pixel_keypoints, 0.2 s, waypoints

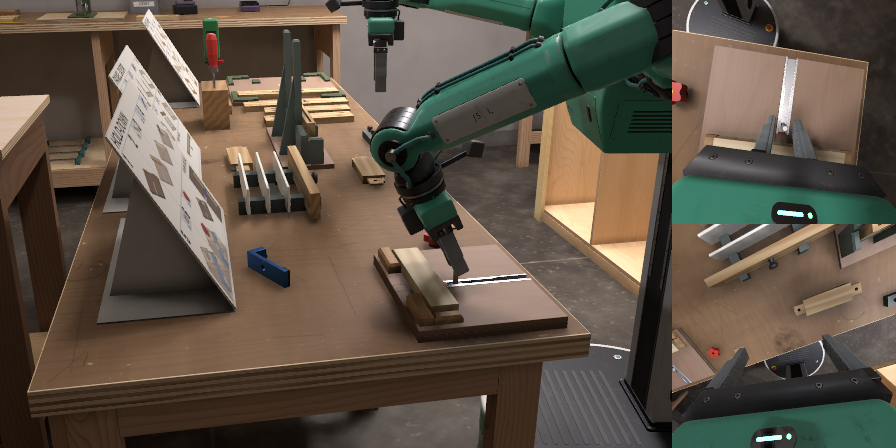R 86 -282 1477, 1 93 36, 3 -36 93, 110. L 176 55 1107, 42 81 40, 15 37 -92, 25. Base. Camera 503, -1 -93 -36

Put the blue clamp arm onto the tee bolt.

R543190500543293500542275500 L589453500623564500614544500 B500500500
